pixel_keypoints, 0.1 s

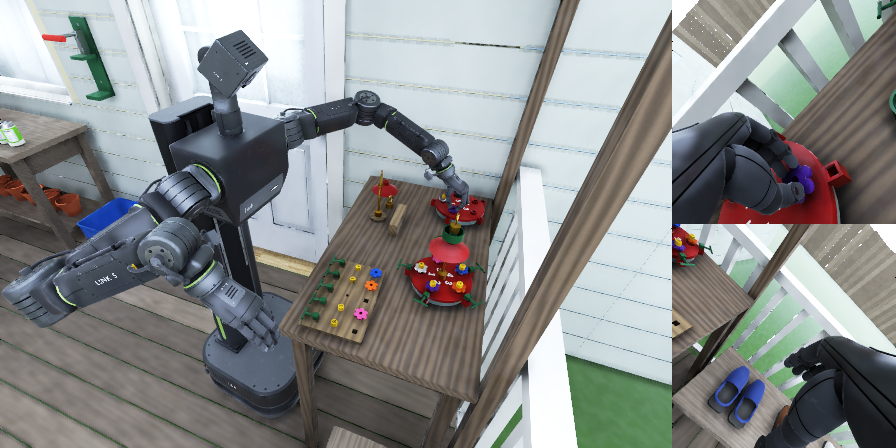R -151 182 616, 0 78 62, 95 20 -25, 81, tips 13 -10 103, 18 89 104, 3 90 105, -11 90 102, -24 88 86. L 410 -62 1207, 3 79 61, -87 -28 41, 13, tips 13 -26 104, 20 -52 105, 5 -52 105, -8 -34 55, -18 -33 50. Base. Camera 774, 0 -78 -62

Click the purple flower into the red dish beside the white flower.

R403583500391640500441664500t500500500i500500500r500500500 L622431505610473507622478504t500500499i499500499m501498502r500499500l500500500 B500500500
